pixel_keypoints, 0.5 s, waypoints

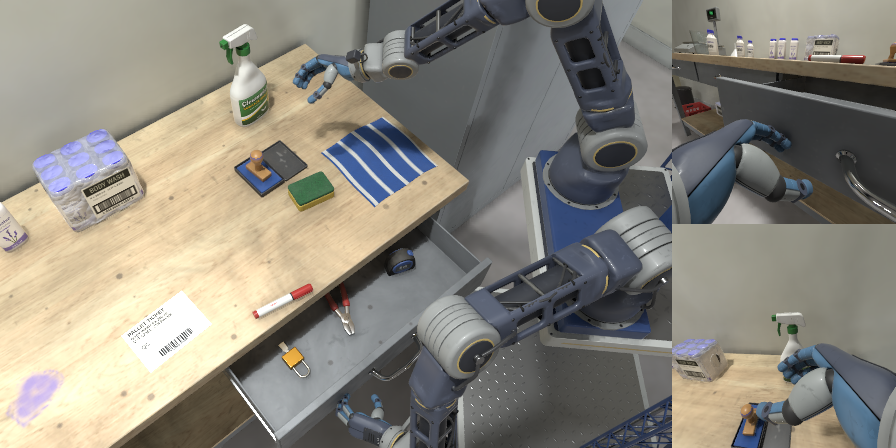R -64 -284 1187, -71 66 25, -49 -72 50, 46, tips 12 10 104, 17 68 105, 4 68 105, -10 69 102. L 50 374 1199, -10 -35 93, 99 -1 11, 47, tips 12 -8 104, 18 -65 105, 6 -71 105, -8 -34 55. Camera 1240, 2 -55 -84

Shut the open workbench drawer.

R509236500477313499461283502t500500500i500500500m499500500r500500500 L493747545504696541472698541t500501500i503490500m500500500r500500500
